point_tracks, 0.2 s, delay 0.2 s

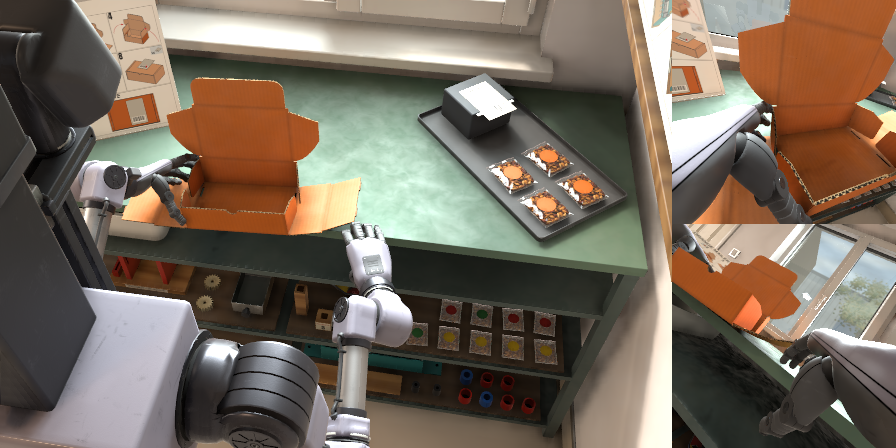R 35 63 1366, -11 -4 99, -16 -99 -6, 78, tips 15 -1 124, 24 90 125, 5 94 125, -15 94 122, -38 94 107. L -298 -57 1417, 71 54 45, -15 74 -65, 96, tips 13 20 119, 30 -140 100, 5 -135 115, -16 -108 120, -41 -109 98. Base. Camera 1866, -2 -65 -76
0: (361.4, 259.9, 1.247)
1: (356.0, 278.3, 1.369)
2: (348.5, 230.4, 1.364)
3: (0.015, -0.001, 0.124)
4: (0.024, 0.090, 0.125)
5: (0.005, 0.094, 0.125)
6: (-0.015, 0.094, 0.122)
7: (-0.038, 0.094, 0.107)
10: (143.6, 162.2, 1.363)
11: (183.6, 216.3, 1.379)
12: (199.8, 176.4, 1.455)
13: (0.013, 0.020, 0.119)
14: (0.030, -0.140, 0.100)
15: (0.005, -0.135, 0.115)
16: (-0.016, -0.108, 0.120)
17: (-0.041, -0.109, 0.098)
base: (0.000, 0.000, 0.000)

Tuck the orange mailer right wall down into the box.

0: (373.5, 237.6, 1.235)
1: (358.1, 256.3, 1.353)
2: (343.1, 218.2, 1.344)
3: (0.015, 0.010, 0.124)
4: (0.024, 0.084, 0.125)
5: (0.005, 0.087, 0.125)
6: (-0.015, 0.085, 0.121)
7: (-0.036, 0.086, 0.109)
10: (145.4, 168.3, 1.376)
11: (184.0, 222.4, 1.384)
12: (200.8, 185.1, 1.466)
13: (0.012, 0.018, 0.119)
14: (0.030, -0.138, 0.102)
17: (-0.042, -0.112, 0.096)
